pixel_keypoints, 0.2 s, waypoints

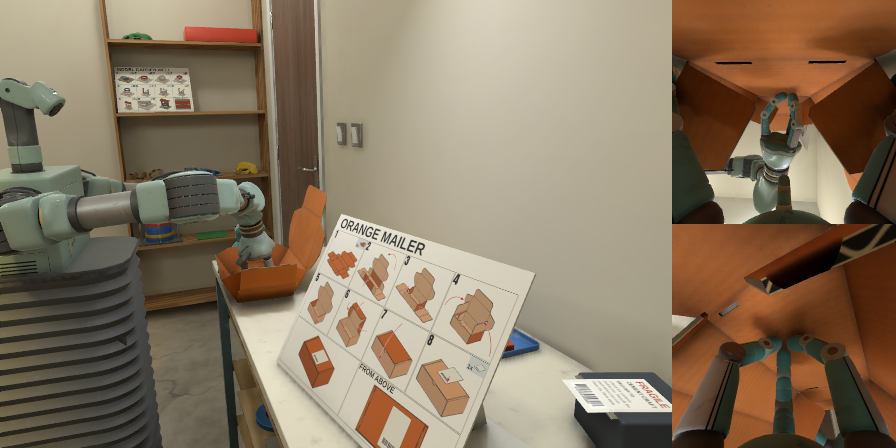R -189 155 1257, 14 89 43, -72 -21 66, 8, tips 0 -12 146, 10 6 146, -11 6 147. L -230 94 1347, 26 65 -71, 77 30 56, 142, tips 0 109 127, 97 -54 128, -86 -49 136. Base. Camera 451, -2 -97 -23

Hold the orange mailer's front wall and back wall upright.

R420538503435600499424592507t500497502i518507508m500500500 L413503503443555500394531501t500496503i493502505m502501501 B500500500
